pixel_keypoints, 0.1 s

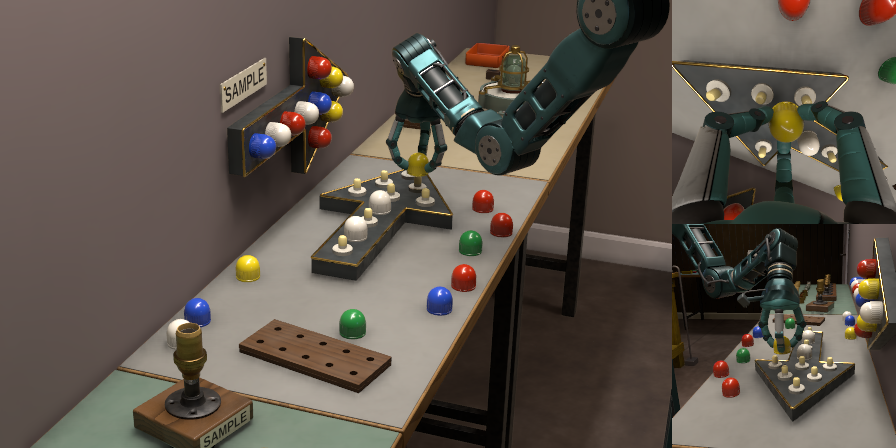R 162 -122 2198, 0 92 40, -29 38 -88, 34, tips 0 -22 151, 23 13 151, -23 13 151. Base. Camera 887, 0 -91 -41

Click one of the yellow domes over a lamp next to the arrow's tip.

R582317514583398511578408517t500528484i460480471m539481473
